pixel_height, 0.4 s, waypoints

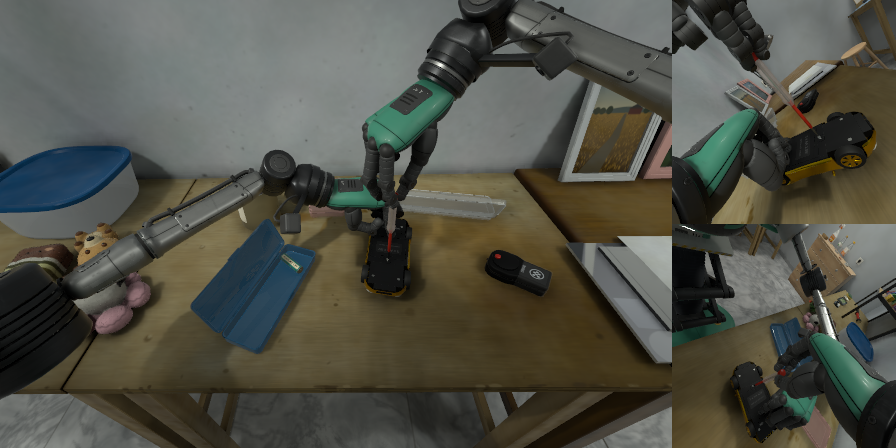R 75 239 327, 0 100 0, -90 0 -44, 2, tips 15 39 124, 24 56 125, 6 56 125, -10 43 56, -22 42 51. L 85 368 387, 47 88 3, -88 47 -2, 0, tips 21 -44 80, 17 -50 125, 6 -44 74, -10 -40 66, -22 -38 60. Base. Head 5 25. Camera 419, -2 66 75, 100 2 0

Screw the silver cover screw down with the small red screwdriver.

R392194179500497498498t502510497i498494498m500496498r500500500l501499501 L387232050500500500500t500500500i499497500m500500500r500500500l500500500 B500500500 E499500
